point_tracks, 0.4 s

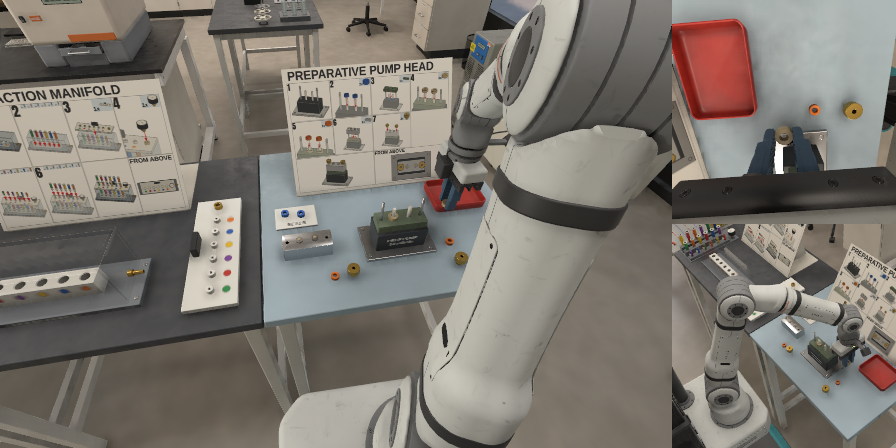R 246 -52 704, 0 67 74, 17 73 -66, 20. Camera 1423, 0 -67 -74
0: (462.9, 153.6, 0.615)
1: (443.4, 193.1, 0.717)
2: (450.7, 205.4, 0.691)

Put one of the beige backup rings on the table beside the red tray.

0: (454.5, 180.3, 0.666)
1: (437.9, 214.1, 0.767)
2: (443.9, 225.0, 0.744)
